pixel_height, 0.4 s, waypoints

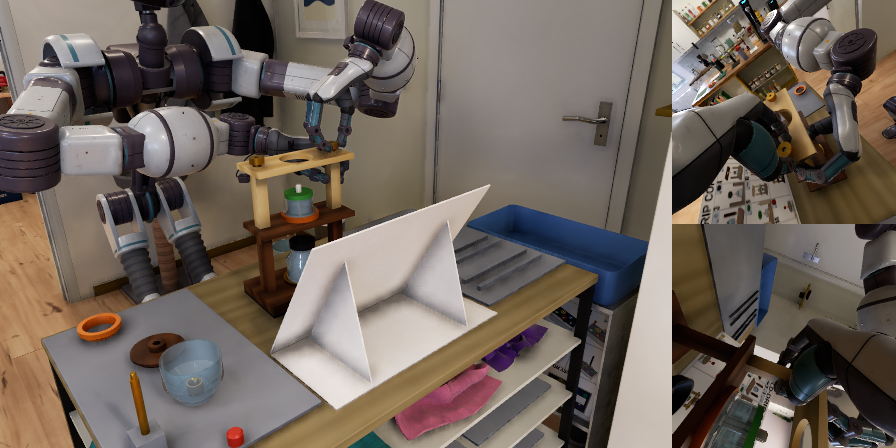R -21 340 1113, 57 25 -78, 81 -1 58, 18, tips 22 37 153, 32 75 154, 5 75 154. L -17 262 1106, 1 100 1, 80 -1 61, 24, tips 22 -35 153, 34 -81 154, 8 -79 154. Base. Camera 588, -1 38 93, 100 3 0

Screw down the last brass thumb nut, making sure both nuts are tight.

R331175246500500501485t505534487i498476490m501489495 L331139326500411500508t500503500i500496500m500495500 B500500500
